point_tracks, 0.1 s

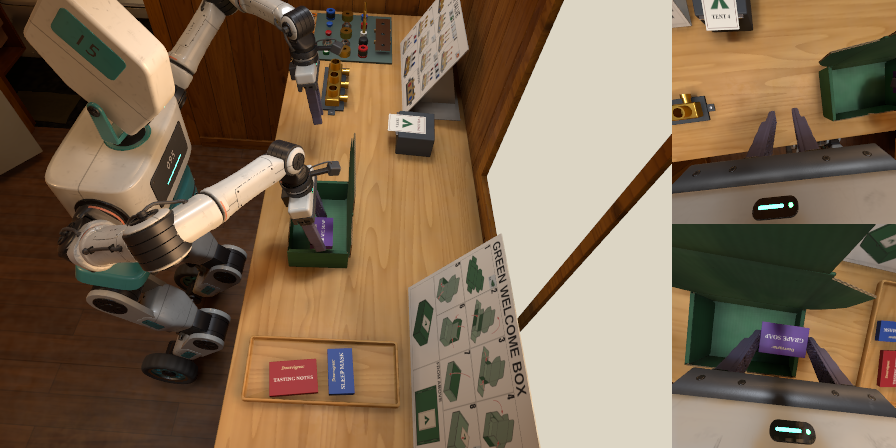R -37 16 1114, 24 57 78, -2 81 -59, 84. L -50 -297 1253, 15 65 75, -4 76 -65, 30. Base. Camera 1029, 2 -58 -81
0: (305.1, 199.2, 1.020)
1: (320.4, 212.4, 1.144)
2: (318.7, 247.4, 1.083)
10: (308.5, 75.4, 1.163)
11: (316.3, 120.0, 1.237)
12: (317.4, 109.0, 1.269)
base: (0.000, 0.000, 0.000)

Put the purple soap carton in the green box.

0: (307.3, 181.6, 1.053)
1: (322.3, 197.6, 1.174)
2: (320.9, 227.6, 1.119)
10: (308.5, 75.5, 1.164)
11: (316.2, 120.1, 1.237)
12: (317.4, 109.1, 1.269)
